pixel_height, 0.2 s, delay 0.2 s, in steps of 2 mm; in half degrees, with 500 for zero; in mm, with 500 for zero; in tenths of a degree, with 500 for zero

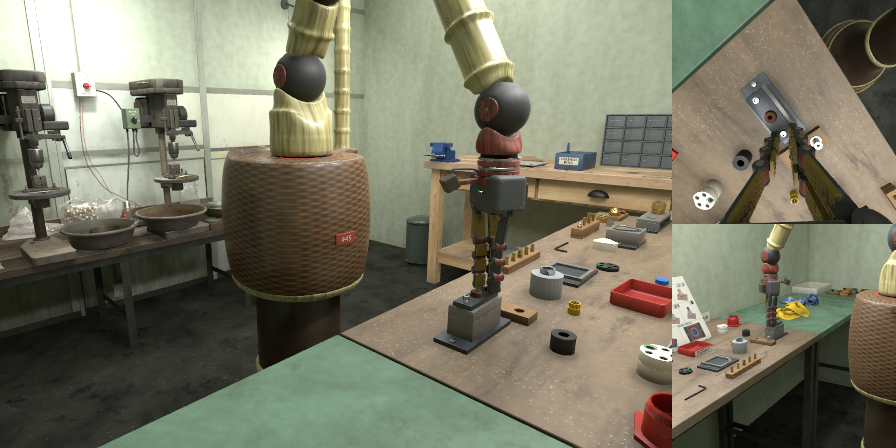R 259 268 711, 1 100 -1, -17 1 99, 14. Base. Camera 1174, 0 23 97, 100 1 0

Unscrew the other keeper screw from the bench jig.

R489279453501610500493 B500500500
